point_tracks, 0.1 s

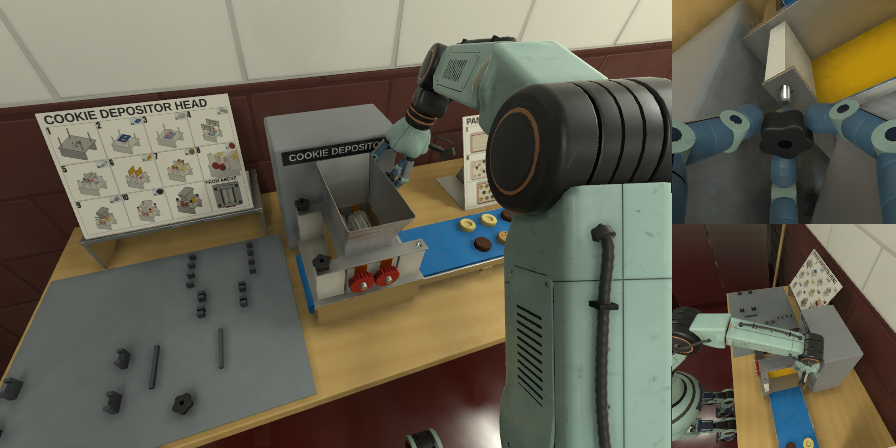R 125 -114 694, -27 62 74, -71 39 -59, 30, tips 0 -23 147, 21 12 146, -19 11 147. Base. Camera 1437, 0 -71 -70
0: (410.0, 133.4, 0.605)
1: (393.0, 172.6, 0.708)
2: (380.7, 178.7, 0.679)
3: (0.000, -0.023, 0.147)
4: (0.021, 0.012, 0.146)
5: (-0.019, 0.011, 0.147)
base: (0.000, 0.000, 0.000)

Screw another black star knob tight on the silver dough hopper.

0: (410.3, 134.4, 0.606)
1: (391.5, 174.3, 0.705)
2: (383.0, 178.5, 0.685)
3: (0.000, -0.012, 0.143)
4: (0.011, 0.004, 0.141)
5: (-0.008, 0.004, 0.142)
